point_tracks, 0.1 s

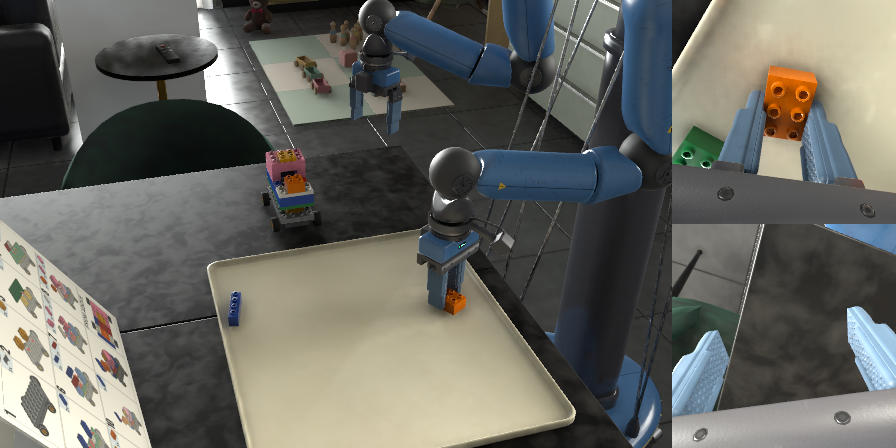R 82 -223 1668, 0 84 54, 70 38 -60, 94. L 176 114 1260, 1 85 53, -71 38 -59, 30. Base. Camera 1542, -1 -85 -53
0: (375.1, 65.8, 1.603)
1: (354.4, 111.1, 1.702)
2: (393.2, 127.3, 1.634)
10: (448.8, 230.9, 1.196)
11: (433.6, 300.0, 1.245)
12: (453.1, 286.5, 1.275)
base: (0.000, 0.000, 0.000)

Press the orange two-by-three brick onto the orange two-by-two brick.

0: (375.1, 65.8, 1.603)
1: (354.3, 111.1, 1.702)
2: (393.2, 127.3, 1.634)
10: (448.9, 231.0, 1.196)
11: (439.6, 296.0, 1.254)
12: (447.4, 290.5, 1.266)
